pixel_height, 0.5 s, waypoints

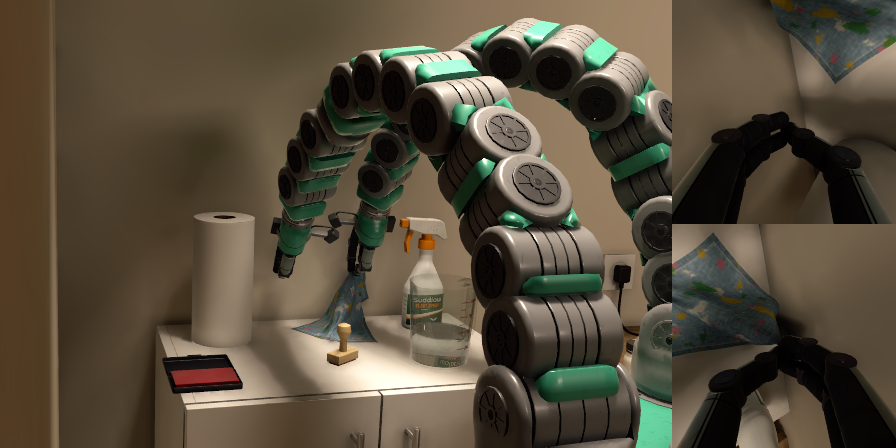R 62 375 1656, -15 86 48, -18 -50 85, 0, tips 0 -4 146, 12 5 148, -12 2 145. L -85 375 1606, -18 79 58, -3 59 -81, 0, tips 0 5 146, 12 -3 147, -12 -4 147. Camera 492, 1 17 99, 100 -5 0

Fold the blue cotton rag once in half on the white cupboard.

R357267117504498501500t500511495i500489495m500496498 L282269117504500502500t500499499i500500499m500501499
